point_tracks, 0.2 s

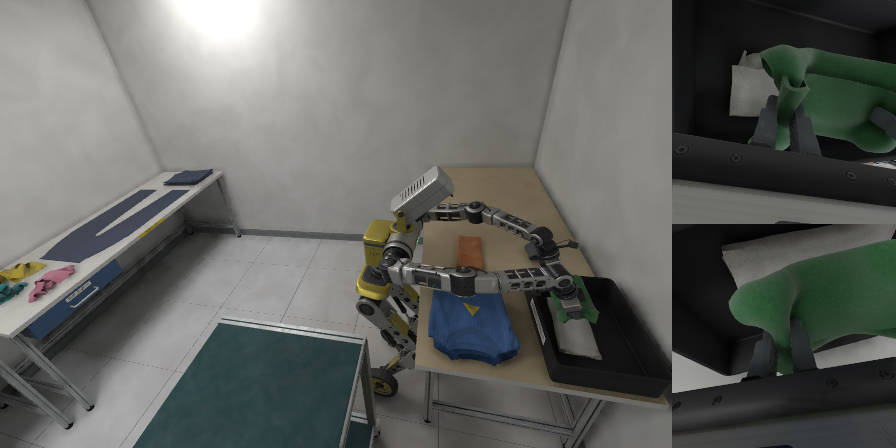R 835 311 1093, 59 69 42, 22 -64 74, 15. L 879 227 1209, 49 87 9, -43 34 -83, 14. Base. Camera 1913, -13 -83 -54
0: (565.2, 291.7, 1.043)
1: (576.6, 316.7, 1.080)
2: (573.1, 308.2, 1.106)
10: (549.8, 255.4, 1.198)
11: (563.9, 284.2, 1.195)
12: (562.3, 279.9, 1.224)
base: (0.000, 0.000, 0.000)

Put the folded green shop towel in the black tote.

0: (566.6, 296.4, 1.048)
1: (577.2, 320.5, 1.087)
2: (574.3, 313.2, 1.109)
10: (550.5, 259.6, 1.203)
11: (564.6, 288.0, 1.202)
12: (563.3, 284.1, 1.226)
